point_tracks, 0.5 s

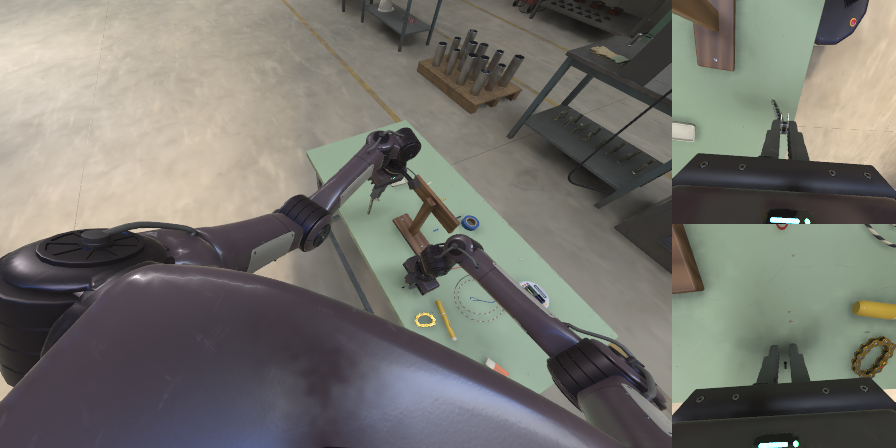R 258 206 778, -4 52 86, 41 79 -46, 14. L 136 -100 761, -22 52 83, -84 33 -42, 9. Base. Camera 789, 0 -51 -86
0: (422.3, 270.9, 0.675)
1: (406.7, 278.1, 0.785)
2: (412.2, 286.9, 0.770)
10: (389.6, 168.1, 0.662)
11: (371.6, 194.7, 0.755)
12: (378.2, 192.3, 0.768)
base: (0.000, 0.000, 0.000)

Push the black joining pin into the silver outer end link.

0: (423.3, 269.2, 0.657)
1: (410.3, 275.9, 0.770)
2: (410.7, 286.5, 0.751)
10: (389.6, 168.1, 0.662)
11: (372.6, 194.3, 0.757)
12: (377.2, 192.7, 0.766)
